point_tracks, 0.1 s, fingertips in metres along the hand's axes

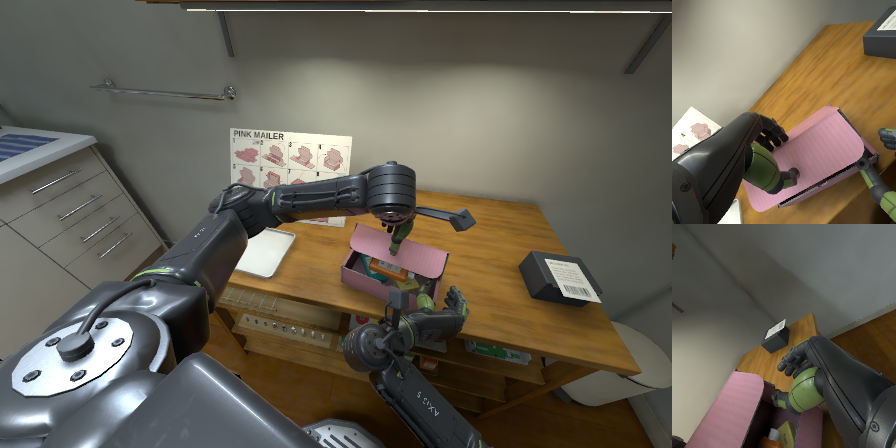R 226 139 502, 41 -42 81, 90 32 -29, 28, tips 13 24 124, 21 66 125, 4 67 125, -12 67 122, -27 69 109. L 138 39 529, 0 73 68, -46 61 -65, 44, tips 16 -18 124, 21 -77 125, 4 -78 125, -12 -75 121, -28 -76 110. Base. Head 30 43. Camera 1373, 0 -73 -68
0: (438.6, 333.4, 0.405)
1: (430.1, 283.8, 0.509)
2: (453.3, 292.8, 0.495)
3 thumb: (0.013, 0.024, 0.124)
4 index: (0.021, 0.066, 0.125)
5 middle: (0.004, 0.067, 0.125)
6 ring: (-0.012, 0.067, 0.122)
7 little: (-0.027, 0.069, 0.109)
10: (408.3, 197.4, 0.447)
11: (392.4, 250.4, 0.508)
12: (400.7, 231.5, 0.550)
13 thumb: (0.016, -0.018, 0.124)
14 index: (0.021, -0.077, 0.125)
15 middle: (0.004, -0.078, 0.125)
16 ring: (-0.012, -0.075, 0.121)
17 little: (-0.028, -0.076, 0.110)
base: (0.000, 0.000, 0.000)
head: (0.526, 0.744)

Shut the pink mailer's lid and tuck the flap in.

0: (464.5, 348.6, 0.383)
1: (450.5, 293.7, 0.487)
2: (474.8, 303.1, 0.474)
3 thumb: (0.015, 0.026, 0.124)
4 index: (0.021, 0.067, 0.125)
6 ring: (-0.013, 0.068, 0.122)
7 little: (-0.028, 0.070, 0.109)
10: (407.3, 201.1, 0.449)
11: (391.9, 252.0, 0.514)
12: (400.1, 233.0, 0.553)
13 thumb: (0.015, -0.018, 0.124)
14 index: (0.021, -0.075, 0.125)
15 middle: (0.004, -0.077, 0.125)
16 ring: (-0.012, -0.073, 0.121)
17 little: (-0.028, -0.075, 0.110)
head: (0.524, 0.745)
